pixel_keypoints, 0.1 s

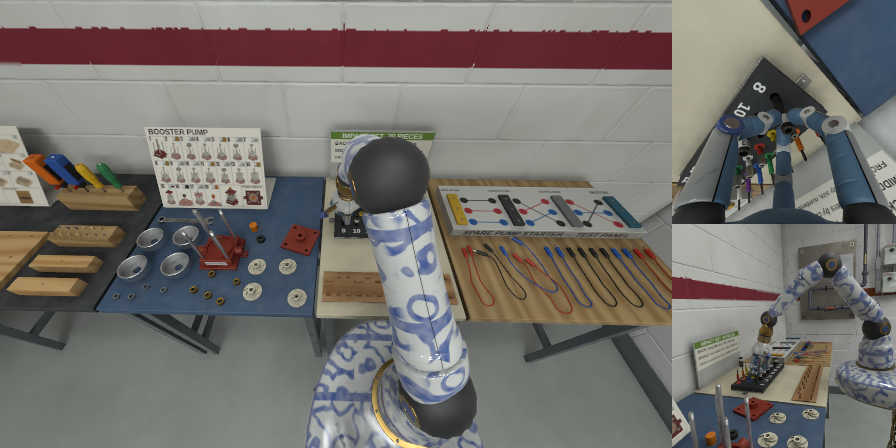R 27 -35 850, -5 37 93, -17 -92 36, 9, tips 0 -12 145, 11 7 146, -12 6 146. Base. Camera 727, 0 -63 -78

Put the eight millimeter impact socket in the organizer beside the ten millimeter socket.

R510460502507488504506481500t500505498i485496492m515496492 B500500500
